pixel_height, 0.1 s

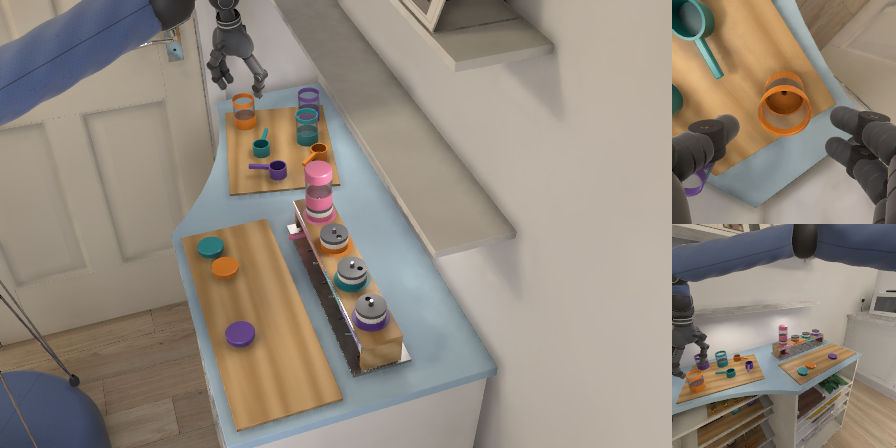R -254 1021 1699, 5 99 11, -85 -1 52, 79, tips 0 -51 177, 15 50 178, -15 50 178. Camera 1152, -1 66 75, 100 1 0

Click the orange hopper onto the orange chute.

R241086126500500500498t500503500i500498500m500498500
